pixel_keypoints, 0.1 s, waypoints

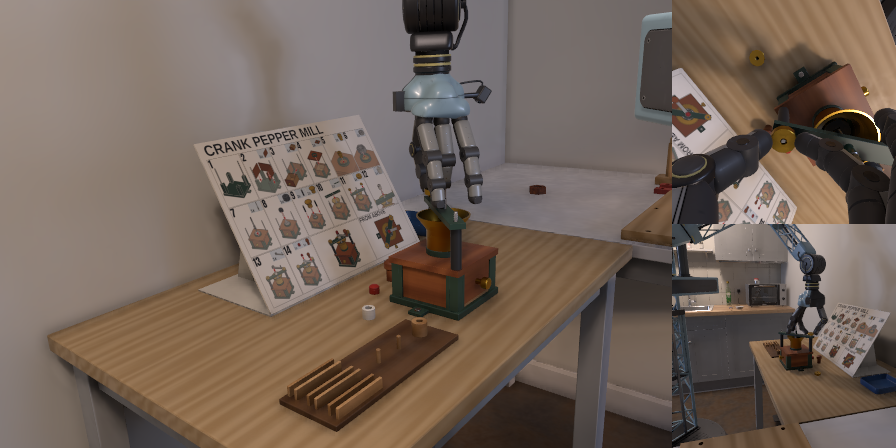R 162 -71 981, 5 96 28, 23 26 -94, 21, tips 0 -24 176, 30 94 176, 0 21 178, -30 94 177. Base. Camera 1212, -6 -96 -28

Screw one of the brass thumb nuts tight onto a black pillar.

R596327500591433497601439503t500499500i500501500m500499499r500501500 B500500500
